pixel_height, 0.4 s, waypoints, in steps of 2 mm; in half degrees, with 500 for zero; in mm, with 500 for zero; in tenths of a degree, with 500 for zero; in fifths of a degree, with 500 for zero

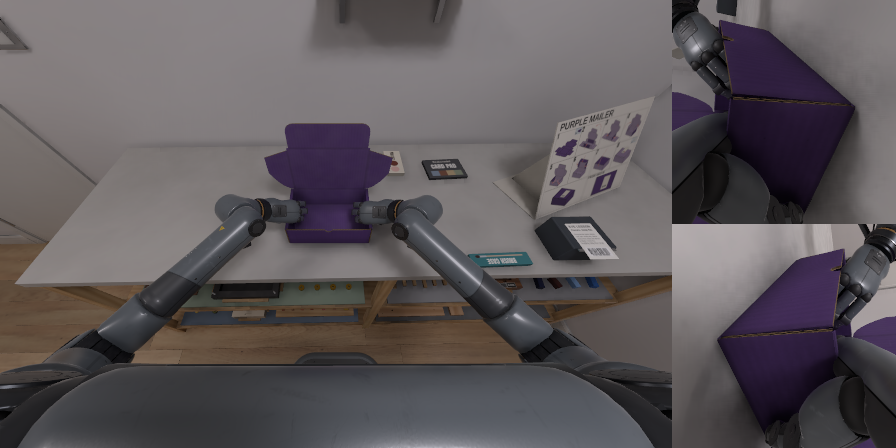R 103 581 445, -1 77 64, -100 -2 1, 11, tips 17 38 124, 25 66 124, 6 66 124, -14 67 120. L -141 582 452, -1 76 65, -100 0 -1, 10, tips 16 -35 123, 25 -61 124, 6 -62 124, -14 -62 120. Base. Head 0 55. Camera 1408, 0 82 58, 100 0 0

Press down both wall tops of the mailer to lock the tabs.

R367218404504498499519t500485499i501506500m500503500r500504501 L292216404503501501516t501510500i501493500m500494500r499494500 B500500500
